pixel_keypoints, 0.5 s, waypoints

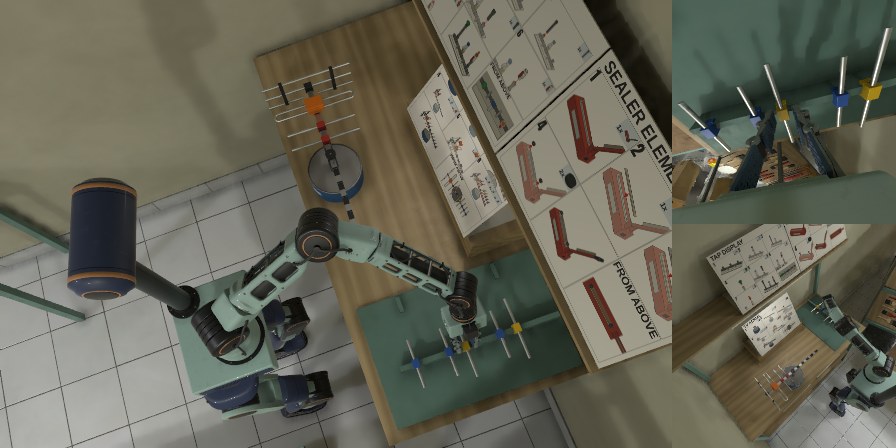R 337 309 1648, 20 57 80, 94 -33 0, 31. Base. Camera 1782, -11 -31 -94

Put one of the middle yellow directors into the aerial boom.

R626645500625678500631674500 B500500500
